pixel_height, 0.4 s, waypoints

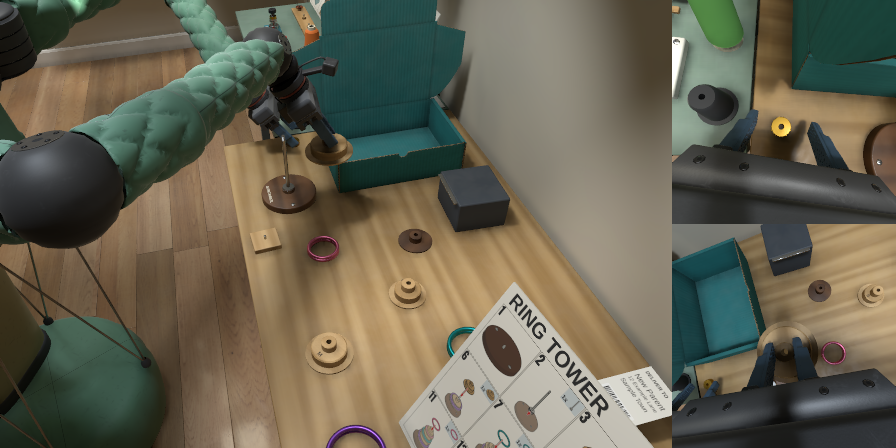R -28 615 922, 49 87 8, 15 0 -99, 25. L -129 781 1186, 58 81 4, 8 0 -100, 70. Base. Camera 816, -2 68 74, 100 2 0

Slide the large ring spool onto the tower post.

R284110224500500501475 L291132035 B500500500
